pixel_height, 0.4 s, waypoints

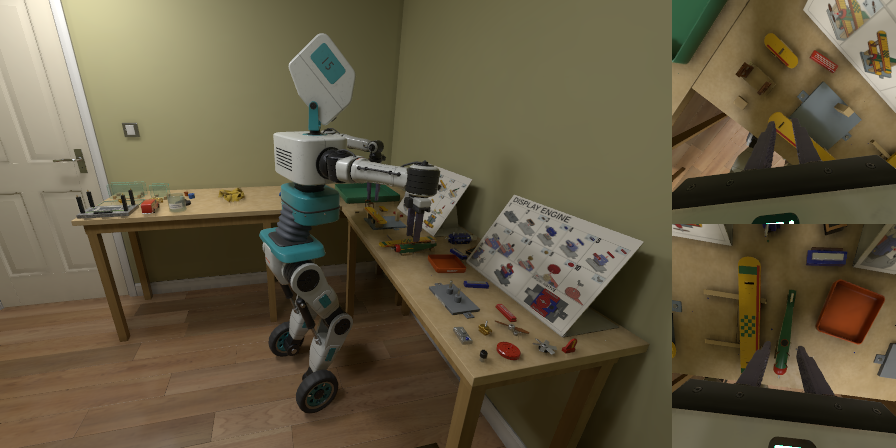R 316 485 1125, 0 100 0, 22 0 -98, 48. L 199 451 1539, 0 100 -1, 89 0 -46, 30. Base. Camera 563, 1 36 93, 100 -2 0

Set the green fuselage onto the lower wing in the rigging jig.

R412235078 L369195097501560500500
